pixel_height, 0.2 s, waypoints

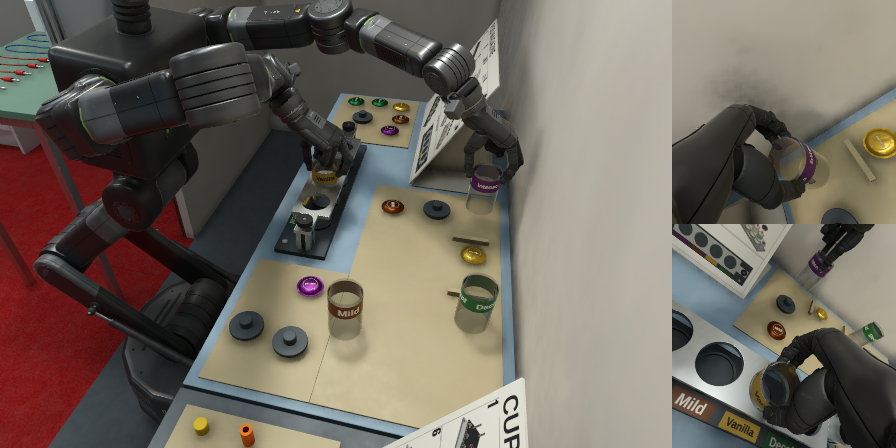R -23 566 850, 1 100 2, 97 0 -25, 48, tips 15 13 124, 23 77 125, 6 77 125, -10 43 55, -22 42 50. L 296 535 781, 0 100 -1, -97 0 24, 48, tips 16 -15 125, 24 -79 125, 6 -79 125, -10 -43 56, -22 -42 51. Base. Camera 660, 0 65 76, 100 0 0

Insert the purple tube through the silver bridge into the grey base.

R325166097500500500485t504546485i498475494m500477493r500499501l500500500 L486173125500500500485t503455484i498525494m500523492r500500500l501501500 B500500500
